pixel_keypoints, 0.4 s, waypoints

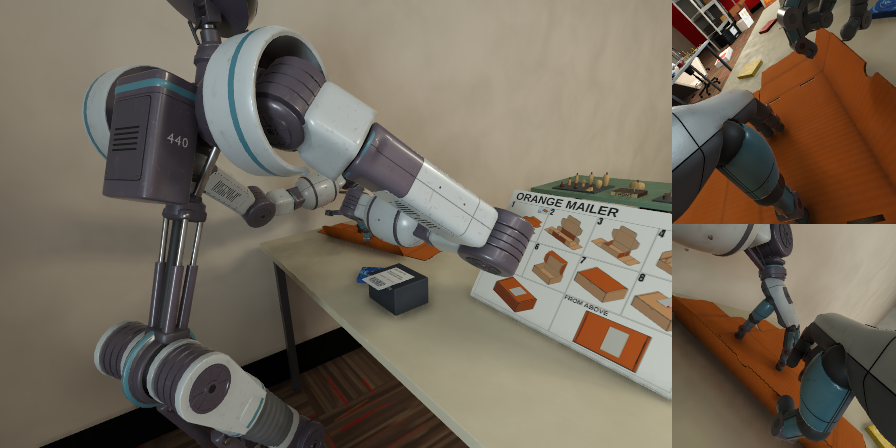R 128 28 1262, 23 74 63, 32 -67 67, 27, tips 19 27 133, 23 96 141, 8 54 93. L 155 29 1437, 12 95 30, -79 -9 61, 113, tips 21 8 153, 30 -124 154, 6 -126 154. Base. Camera 481, -9 -95 -29

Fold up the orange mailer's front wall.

R531474505537514514542496512t500496505i500500500m500500500 L534479507524516503547522508t501497500i500500500m504500501 B500500500
